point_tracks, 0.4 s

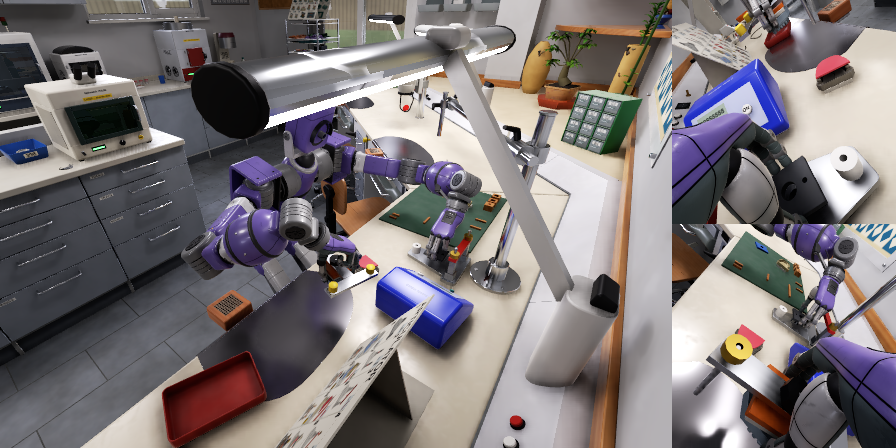R 4 123 834, 3 86 50, 85 -29 44, 60, tips 15 10 124, 23 83 126, 6 86 126, -10 43 56. L 318 83 1035, 1 84 55, 61 -44 66, 52, tips 15 -12 124, 24 -80 125, 6 -80 126, -10 -40 59. Base. Camera 690, -2 -84 -54
0: (335.1, 231.1, 0.774)
1: (323.2, 277.0, 0.816)
2: (349.6, 265.9, 0.852)
3: (0.015, 0.010, 0.124)
4: (0.023, 0.083, 0.126)
5: (0.006, 0.086, 0.126)
6: (-0.010, 0.043, 0.056)
10: (442.0, 217.1, 0.969)
11: (440.3, 243.7, 1.059)
12: (430.9, 255.0, 1.011)
13: (0.015, -0.012, 0.124)
14: (0.024, -0.080, 0.125)
15: (0.006, -0.080, 0.126)
16: (-0.010, -0.040, 0.059)
base: (0.000, 0.000, 0.000)

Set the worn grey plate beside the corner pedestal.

0: (335.2, 230.6, 0.773)
1: (325.8, 275.4, 0.819)
2: (347.2, 266.4, 0.848)
3: (0.019, 0.048, 0.115)
4: (0.020, 0.062, 0.122)
5: (0.008, 0.068, 0.123)
10: (428.2, 209.4, 0.968)
11: (426.6, 237.8, 1.052)
12: (418.7, 246.5, 1.015)
13: (0.015, -0.020, 0.124)
14: (0.024, -0.076, 0.125)
15: (0.006, -0.076, 0.125)
16: (-0.010, -0.042, 0.057)
